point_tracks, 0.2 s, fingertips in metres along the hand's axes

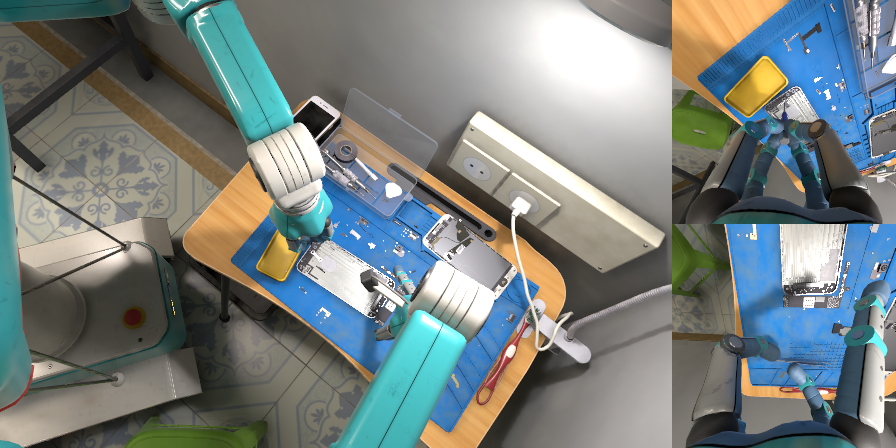R 108 159 700, -5 36 93, 99 -13 10, 16, tips 0 -15 111, 93 0 111, 0 14 111, -95 0 110. L -43 15 728, 6 39 92, 38 -86 34, 4, tips 0 9 123, 8 0 123, 0 -9 123, -10 0 124. Base. Camera 785, 5 -36 -93
0: (428.3, 317.5, 0.588)
1: (397.4, 333.7, 0.698)
2: (421.0, 329.9, 0.702)
3 thumb: (0.000, -0.015, 0.111)
4 index: (0.093, 0.000, 0.111)
5 middle: (0.000, 0.014, 0.111)
6 ring: (-0.095, 0.000, 0.110)
10: (296.5, 197.8, 0.618)
11: (309.9, 226.1, 0.732)
12: (303.6, 239.5, 0.724)
13 thumb: (0.000, 0.009, 0.123)
14 index: (0.008, 0.000, 0.123)
15 middle: (0.000, -0.009, 0.123)
16 ring: (-0.010, 0.000, 0.124)
base: (0.000, 0.000, 0.000)

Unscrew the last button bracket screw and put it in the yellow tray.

0: (428.3, 317.4, 0.588)
1: (397.3, 333.7, 0.698)
2: (421.0, 329.9, 0.702)
4 index: (0.096, 0.000, 0.108)
5 middle: (0.000, 0.015, 0.111)
6 ring: (-0.096, 0.000, 0.108)
10: (296.5, 197.9, 0.618)
11: (309.5, 227.2, 0.732)
12: (304.1, 238.6, 0.725)
13 thumb: (0.000, 0.001, 0.118)
14 index: (-0.004, 0.002, 0.116)
15 middle: (0.001, 0.004, 0.116)
16 ring: (0.003, 0.002, 0.117)
